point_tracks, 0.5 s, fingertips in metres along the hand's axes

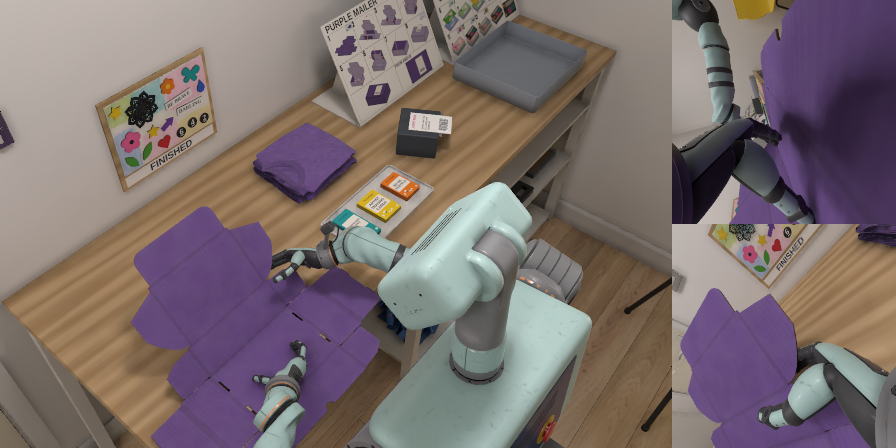R -141 109 1384, -74 53 -41, -57 -18 81, 54, tips 13 7 104, 18 75 105, 3 72 105. L -120 286 1326, -55 -5 84, -71 55 -43, 81, tips 6 13 102, 14 -90 103, 3 -89 105. Base. Camera 1974, 0 -68 -73
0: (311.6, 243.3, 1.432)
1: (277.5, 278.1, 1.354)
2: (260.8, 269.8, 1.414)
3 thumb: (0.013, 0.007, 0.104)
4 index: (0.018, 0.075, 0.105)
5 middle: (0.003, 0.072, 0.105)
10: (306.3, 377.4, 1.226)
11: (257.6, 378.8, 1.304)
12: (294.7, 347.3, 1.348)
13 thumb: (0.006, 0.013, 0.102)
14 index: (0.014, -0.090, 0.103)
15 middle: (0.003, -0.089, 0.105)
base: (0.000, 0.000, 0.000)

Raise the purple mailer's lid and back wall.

0: (332.8, 253.9, 1.396)
1: (299.5, 292.5, 1.322)
2: (279.1, 275.2, 1.365)
4 index: (0.018, 0.068, 0.105)
5 middle: (0.003, 0.071, 0.105)
10: (304.8, 378.1, 1.231)
11: (257.8, 378.9, 1.311)
12: (292.6, 349.3, 1.352)
13 thumb: (0.022, 0.006, 0.105)
14 index: (0.020, -0.087, 0.104)
